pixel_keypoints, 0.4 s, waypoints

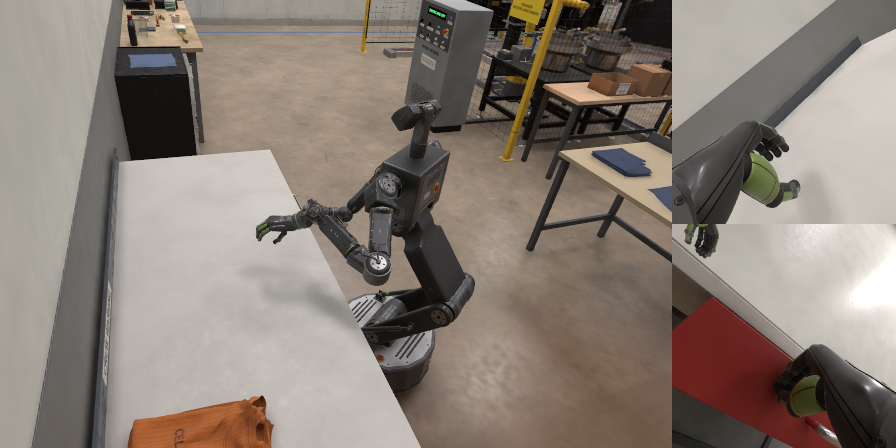R -163 -29 2210, -90 43 3, -35 -69 -63, 0, tips 13 41 123, 22 49 125, 4 50 125, -12 50 122, -27 53 109. L -253 52 1693, -49 70 52, 87 41 27, 43, tips 15 -18 124, 21 -76 125, 4 -76 125, -12 -76 121, -28 -79 109. Base. Camera 2001, 8 -81 -58

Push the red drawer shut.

R487474499466492499464488499t500503499i500502501m500500501r500500500l500500500 L446485500440525501423513499t500500500i500501500r500501500l501500500 B500500500
